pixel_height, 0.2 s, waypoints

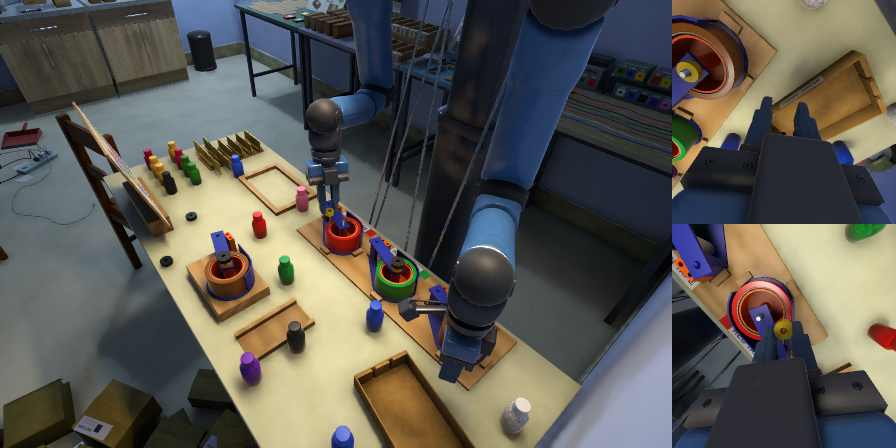R -19 586 737, 4 98 -19, -97 -1 -25, 21. L 193 603 328, 0 100 0, -37 0 -93, 29. Base. Camera 694, 0 66 75, 100 0 0

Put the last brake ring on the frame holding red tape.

R341208103499482499479 L449364091500502500500 B501500500
